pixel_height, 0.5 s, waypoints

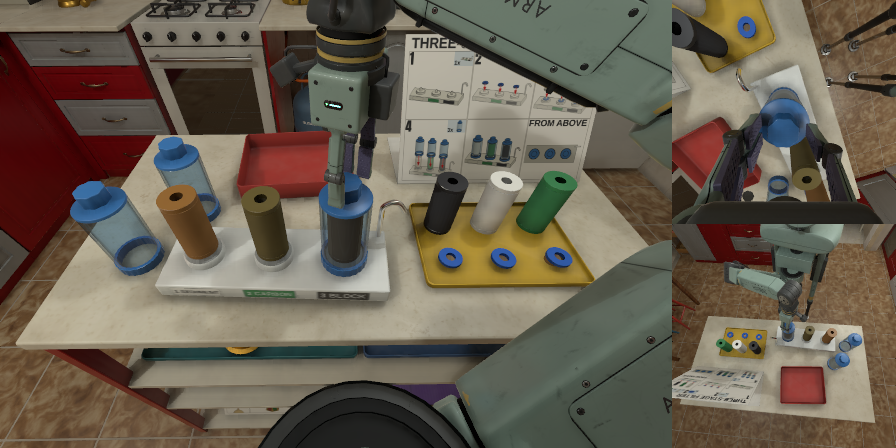R 14 260 314, 0 100 0, -38 0 -92, 56. Base. Head 13 48. Camera 472, 0 74 67, 100 0 0

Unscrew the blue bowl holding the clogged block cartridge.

R346181205500500500474 B499500500 E499500
